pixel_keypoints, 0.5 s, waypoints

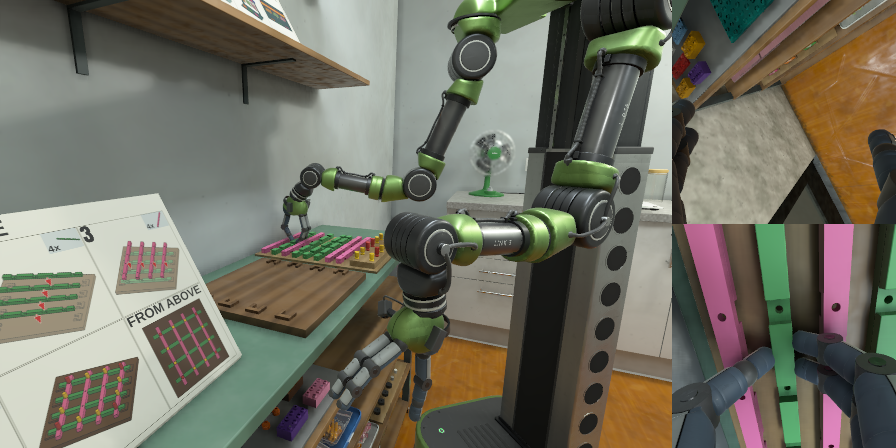R -142 52 1240, -1 98 21, 91 9 -40, 12, tips 0 -15 145, 12 14 146, -12 14 146. L 65 252 496, -46 89 -6, 76 42 49, 126, tips 0 75 145, 12 -74 147, -12 -74 147. Base. Camera 336, 0 -98 -21

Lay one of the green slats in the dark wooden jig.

R456457480454509479459509483t500507498i500494498m500494498 L582650500 B500500500
